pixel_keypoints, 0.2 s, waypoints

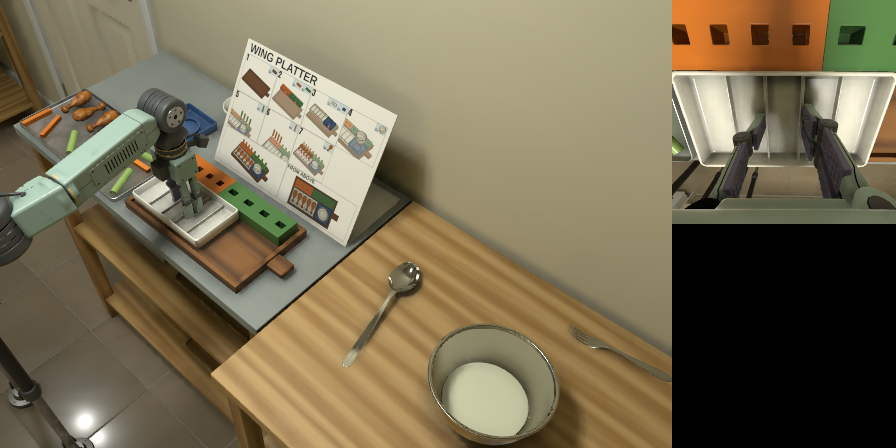R -329 -49 1390, 0 67 74, 75 49 -45, 45. Base. Camera 1035, 0 -68 -74

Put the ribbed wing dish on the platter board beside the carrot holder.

R339405502340458501356475504 B500500500
